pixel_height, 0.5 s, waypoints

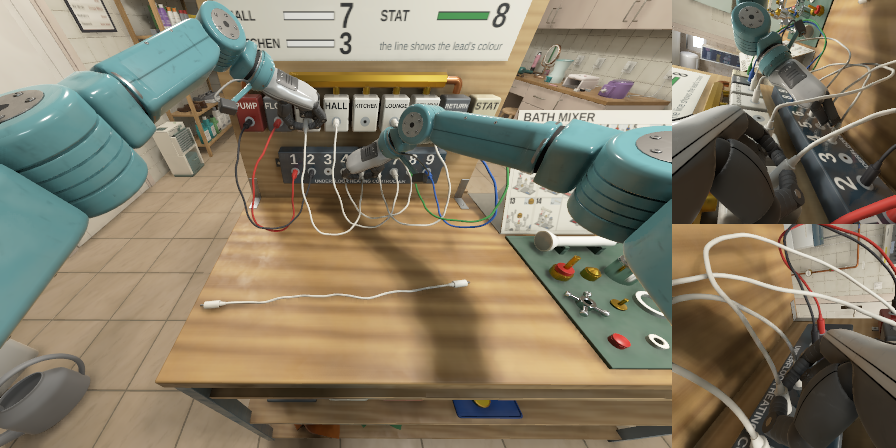R 66 303 536, 6 78 62, -100 7 0, 3, tips 18 34 107, 18 58 108, 6 45 62. L -66 180 542, 9 86 51, -100 9 2, 0, tips 19 -37 105, 19 -55 107, 6 -45 62. Base. Head 0 41. Camera 412, 0 66 75, 100 0 0

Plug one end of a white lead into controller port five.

R360176109500500500498t502522487i505480486m500500500 L307129233500500500500t503481489i504517489m501500500 B500500500
